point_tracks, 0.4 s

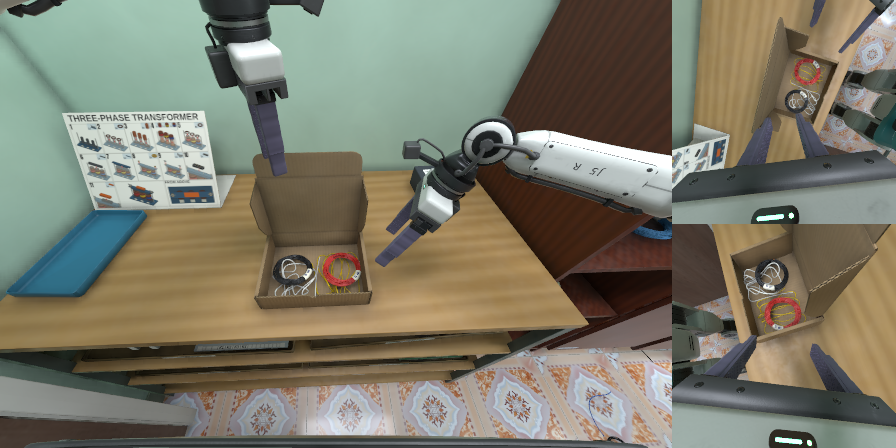R 116 42 495, -40 63 67, 37 -56 74, 100. L -108 -113 387, -1 62 78, 47 70 -55, 44. Base. Head 0 47. Camera 530, 0 -68 -73
0: (423.4, 204.8, 0.415)
1: (381.6, 260.3, 0.451)
2: (392.3, 226.3, 0.540)
10: (253.7, 79.8, 0.293)
11: (278.9, 168.2, 0.370)
12: (267.1, 148.2, 0.405)
base: (0.000, 0.000, 0.000)
head: (0.001, 0.821)

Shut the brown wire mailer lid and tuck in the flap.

0: (413.3, 223.0, 0.445)
1: (380.7, 277.4, 0.479)
2: (373.4, 234.8, 0.562)
10: (288.8, 56.7, 0.317)
11: (299.0, 146.3, 0.386)
12: (299.0, 128.8, 0.428)
head: (0.002, 0.819)
